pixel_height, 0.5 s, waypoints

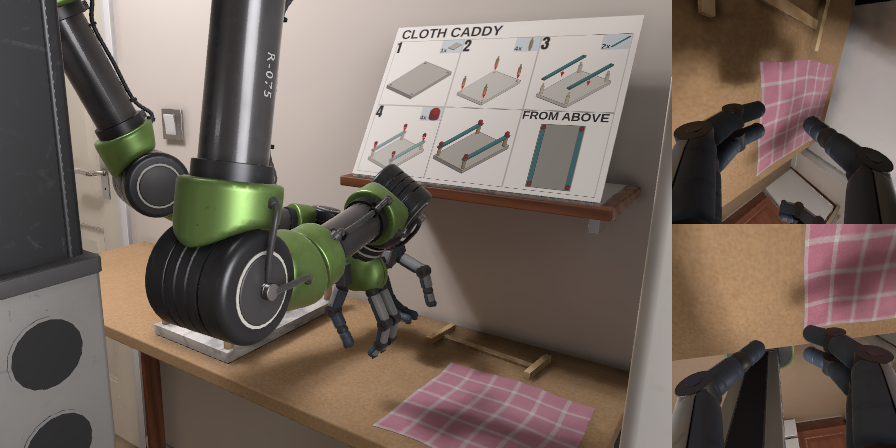R 43 389 814, 7 100 -5, 80 -8 -59, 36, tips 0 -27 145, 12 26 147, -12 26 147. L 147 390 956, 56 72 -41, 58 -69 -43, 36, tips 0 27 146, 12 -26 146, -12 -26 146. Base. Camera 501, 0 24 97, 100 -1 0

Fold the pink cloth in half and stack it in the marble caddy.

R362341112500500500499t500500500i500500500m500500500 L417306111500500500501t500500500i500500500m500500500 B494381497
